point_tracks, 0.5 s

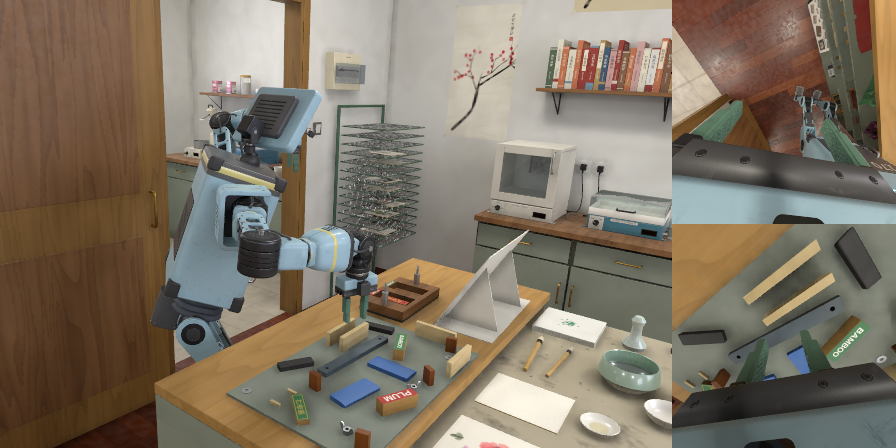R 53 257 1465, -4 97 26, 84 -11 53, 46. L -181 -238 2169, -4 97 26, 29 26 -92, 110. Base. Camera 742, 4 -96 -26
0: (356.0, 274.7, 1.434)
1: (344.0, 317.3, 1.447)
2: (363.4, 312.7, 1.482)
10: (291.9, 136.4, 2.138)
11: (294.8, 168.1, 2.110)
12: (288.0, 163.1, 2.229)
base: (0.000, 0.000, 0.000)

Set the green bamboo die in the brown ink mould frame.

0: (335.4, 297.2, 1.311)
1: (321.4, 342.7, 1.329)
2: (344.9, 338.9, 1.355)
10: (291.9, 136.4, 2.138)
11: (294.8, 168.1, 2.110)
12: (288.1, 163.1, 2.229)
